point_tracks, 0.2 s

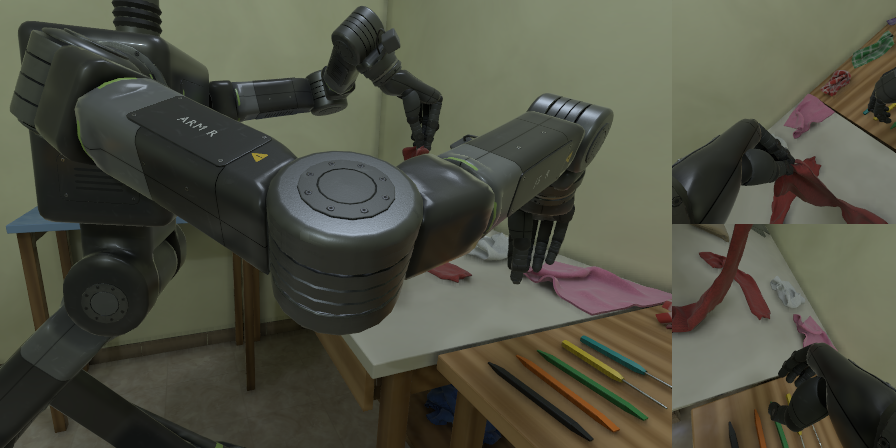R 265 64 556, -4 96 26, 42 -22 88, 37, tips 15 21 124, 21 73 125, 4 73 125, -12 73 122, -28 75 109. L 164 -151 716, 11 95 29, -97 17 -19, 0, tips 14 -43 125, 22 -52 126, 1 -50 126, -12 -46 122, -28 -49 109. Base. Camera 1139, 4 -96 -26
0: (530.5, 185.5, 0.524)
1: (516.1, 273.3, 0.531)
2: (516.2, 260.6, 0.581)
3: (0.015, 0.021, 0.124)
4: (0.021, 0.073, 0.125)
5: (0.004, 0.073, 0.125)
6: (-0.012, 0.073, 0.122)
7: (-0.028, 0.075, 0.109)
10: (418.9, 74.9, 0.681)
11: (416.9, 143.4, 0.714)
12: (426.7, 142.0, 0.718)
13: (0.014, -0.043, 0.125)
14: (0.022, -0.052, 0.126)
15: (0.001, -0.050, 0.126)
16: (-0.012, -0.046, 0.122)
17: (-0.028, -0.049, 0.109)
base: (0.000, 0.000, 0.000)

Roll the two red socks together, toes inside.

0: (530.8, 184.9, 0.524)
1: (516.5, 272.8, 0.530)
2: (516.6, 260.1, 0.580)
5: (0.004, 0.072, 0.125)
6: (-0.012, 0.072, 0.121)
7: (-0.027, 0.076, 0.109)
10: (412.7, 50.6, 0.683)
11: (411.4, 120.0, 0.716)
12: (421.3, 118.7, 0.719)
13: (0.019, -0.079, 0.108)
14: (0.019, -0.029, 0.115)
15: (0.005, -0.039, 0.120)
16: (-0.012, -0.047, 0.122)
17: (-0.028, -0.050, 0.109)
